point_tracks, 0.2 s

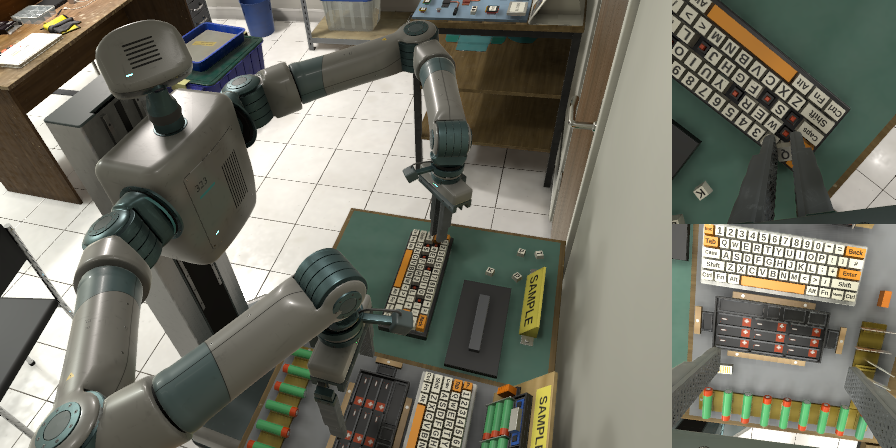R 27 254 818, 13 70 70, -34 70 -63, 128. L 238 21 1225, 4 74 67, -45 -59 67, 14. Base. Camera 972, -13 -70 -70
0: (343.0, 345.3, 0.734)
1: (366.5, 346.5, 0.865)
2: (336.0, 431.9, 0.771)
10: (442.7, 191.8, 1.144)
11: (433.2, 227.6, 1.236)
12: (441.9, 236.5, 1.213)
base: (0.000, 0.000, 0.000)

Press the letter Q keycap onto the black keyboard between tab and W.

0: (343.1, 345.3, 0.734)
1: (366.6, 346.4, 0.865)
2: (336.1, 431.9, 0.771)
10: (438.5, 195.4, 1.146)
11: (431.4, 229.1, 1.242)
12: (434.0, 238.6, 1.219)
